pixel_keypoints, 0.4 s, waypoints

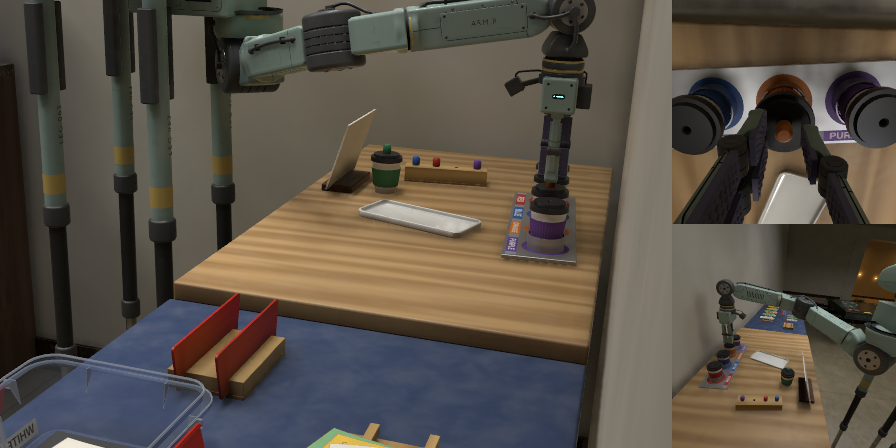R 344 -89 1411, -3 95 31, -29 28 -91, 27. Base. Camera 445, 3 -95 -30

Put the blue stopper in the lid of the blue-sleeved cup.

R697275530693381529690389530 B500500500
